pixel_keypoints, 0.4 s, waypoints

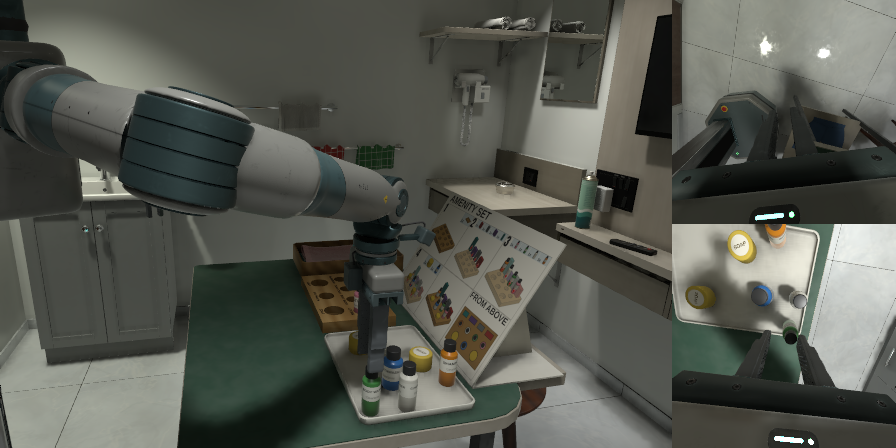R 55 211 785, -3 96 29, 24 29 -93, 44. L -548 -35 1472, -2 96 28, 79 -15 60, 22. Base. Camera 525, 2 -96 -28

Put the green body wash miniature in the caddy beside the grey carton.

R537639505527723504539758504 L316423501326480500312483500 B500500500
